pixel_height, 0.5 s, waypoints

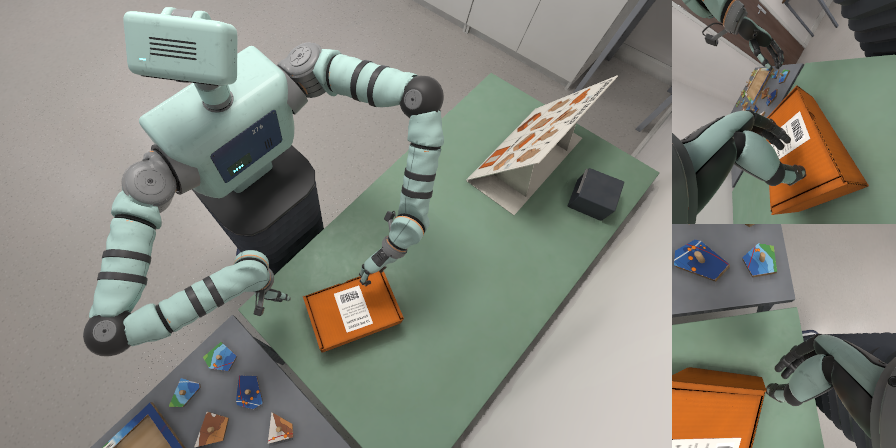R -185 996 241, 64 76 -12, -73 65 20, 18, tips 13 24 104, 18 54 105, 3 54 105. L 60 1004 305, 4 99 -14, 83 4 56, 35, tips 13 -15 105, 18 -63 105, 3 -63 105. Base. Camera 1143, -4 91 41, 100 4 0

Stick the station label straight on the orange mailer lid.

R282297147500500500501t500500500i500500500m500501500 L403257153501499500499t500500500i500500500m500500500 B500500500
